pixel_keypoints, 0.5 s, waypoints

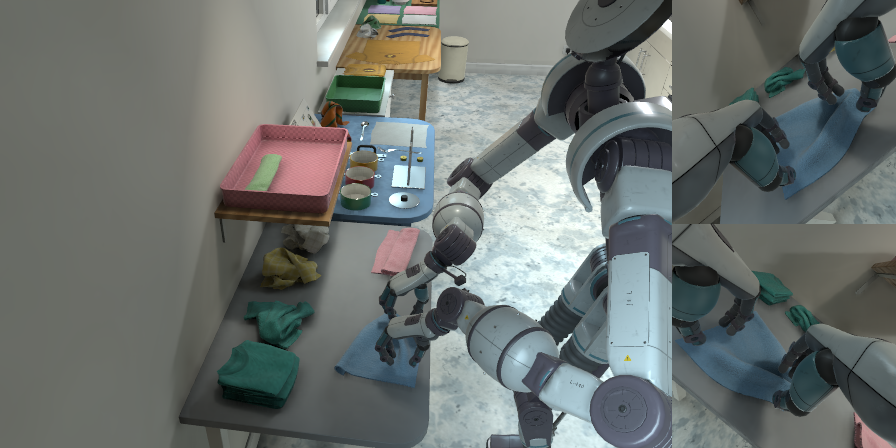R 187 248 1579, -2 83 56, -100 0 -4, 34, tips 21 31 153, 30 85 155, 5 85 155. L 170 340 1458, -4 83 55, 95 20 -24, 34, tips 22 -31 154, 30 -85 155, 5 -86 154. Base. Camera 1892, -1 -83 -56

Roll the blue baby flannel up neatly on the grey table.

R574585500577634501561634501t500500500i500500500m500500500 L577648500583705500560695501t500500500i500500500m500501500 B500500500
